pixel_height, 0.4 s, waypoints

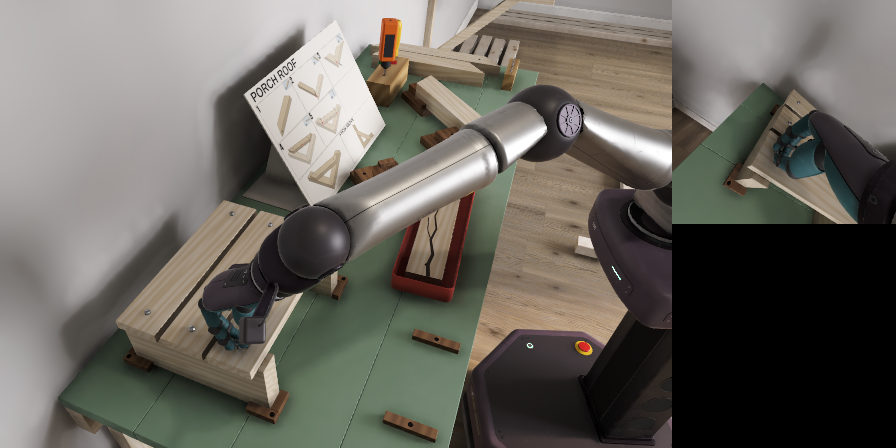R -134 578 400, 0 100 0, -95 0 33, 0, tips 15 38 124, 24 54 126, 6 52 125, -10 41 62, -21 40 56. Base. Camera 721, 0 67 74, 100 0 0

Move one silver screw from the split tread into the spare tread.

R236338141500500500510t500494500i500506500m500505500r500500500l500500500 B500500500
